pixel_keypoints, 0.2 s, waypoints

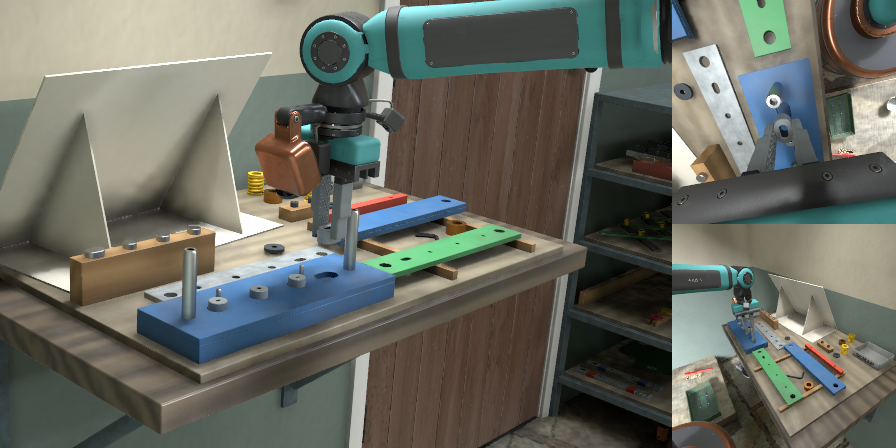R -8 3 1308, -7 96 29, 73 24 -64, 21. Base. Camera 493, 7 -95 -29

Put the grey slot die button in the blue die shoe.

R497400507485534502496540512 B500500500
